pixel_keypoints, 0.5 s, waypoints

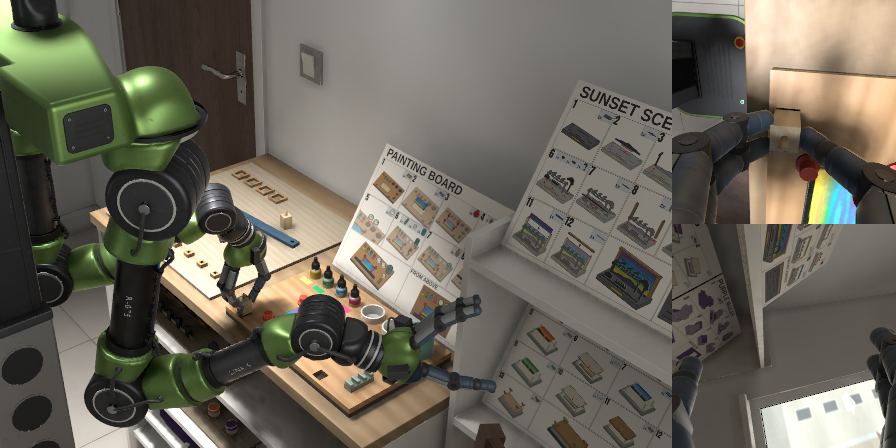R 207 179 1316, 97 -14 -21, -23 -85 -47, 126, tips 0 -75 146, 12 74 147, -12 74 147. L -187 151 1841, -7 88 47, 79 -24 57, 17, tips 0 18 145, 12 -16 146, -12 -16 147. Base. Camera 1952, 1 -86 -51

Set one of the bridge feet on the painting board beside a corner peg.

R560696500t500500500i500500500m500500500 L409540503412613501403618505t500491497i500508497m500507498 B500500500
